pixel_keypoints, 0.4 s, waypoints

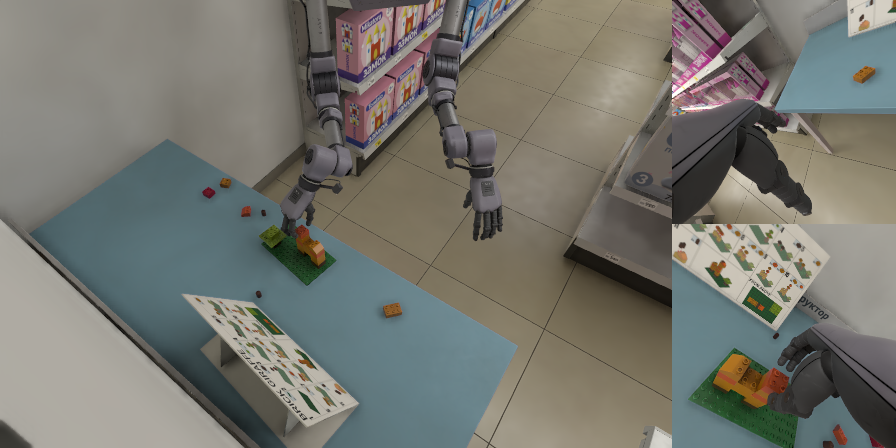R -104 12 1249, 3 63 78, -72 55 -42, 41, tips 15 18 124, 23 74 125, 5 75 125, -12 41 58, -28 39 53. L 393 -11 1206, 4 61 79, -14 -78 61, 96, tips 15 12 123, 26 -105 124, 5 -106 125, -16 -106 122, -40 -102 103. Base. Camera 1121, -4 -61 -79

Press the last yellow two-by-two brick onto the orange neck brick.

R429432560446467553425477561t500494500i501507500m500507500r500498507l500498506 L644451500 B500500500
